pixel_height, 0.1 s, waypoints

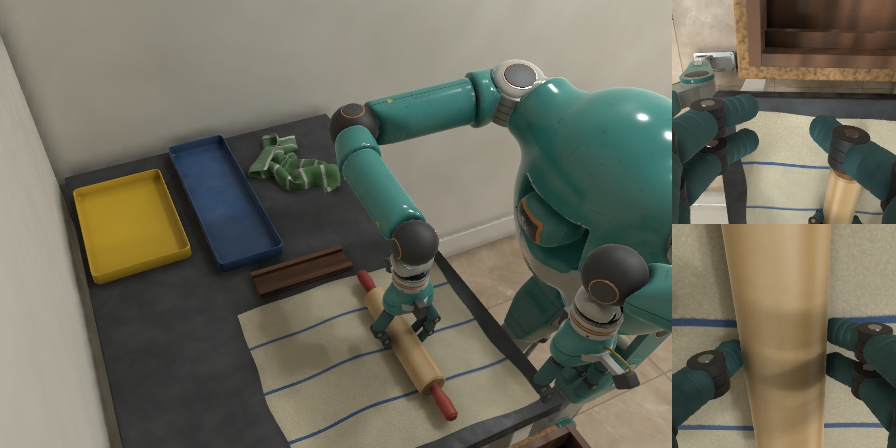R 122 897 684, 0 100 0, 92 0 40, 44, tips 0 -31 145, 12 30 147, -12 30 147. L 320 758 487, -1 100 0, -92 -1 -39, 30, tips 0 24 145, 12 -23 147, -12 -23 147. Base. Camera 932, 0 67 74, 100 0 0

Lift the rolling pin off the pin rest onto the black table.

R402334036500500500498t500499500i500500500m500500500 L549377159500501500499t500500500i500500500m500500500 B499500500
